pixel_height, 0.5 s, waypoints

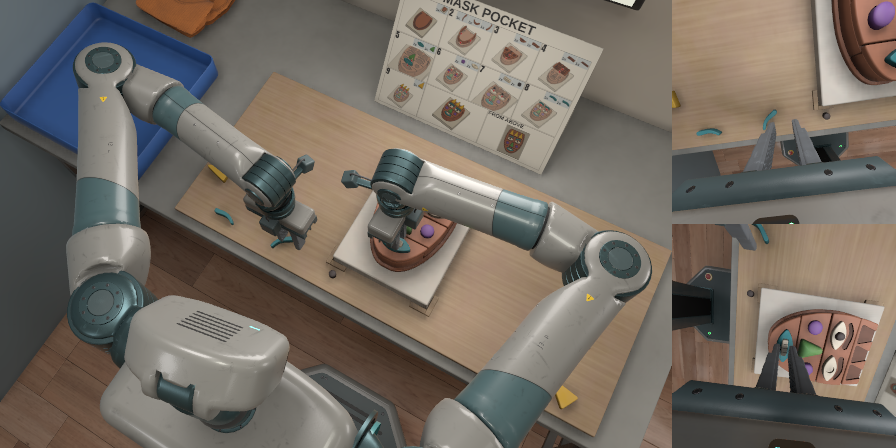R 29 1136 455, 0 100 0, 51 0 86, 16. L -183 1180 478, 0 100 0, 86 0 -51, 31. Base. Camera 1264, -7 92 39, 100 8 0

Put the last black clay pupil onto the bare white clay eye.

R453270131500525500505 L324262065 B500500500
